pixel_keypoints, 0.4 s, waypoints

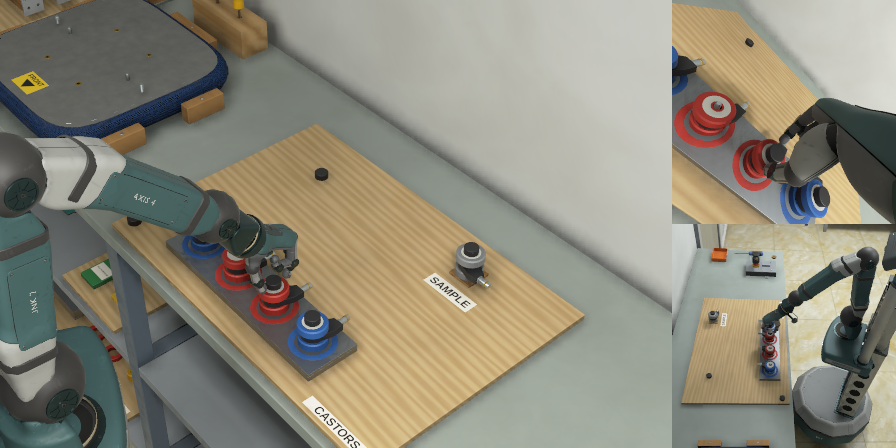R -99 87 1679, 0 75 66, 74 -45 50, 22, tips 15 22 124, 15 72 126, 6 44 69. Base. Camera 1264, 0 -75 -66

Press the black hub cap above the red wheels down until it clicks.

R432487493426581494444564493t500501500i500500500m500499505 B500500500
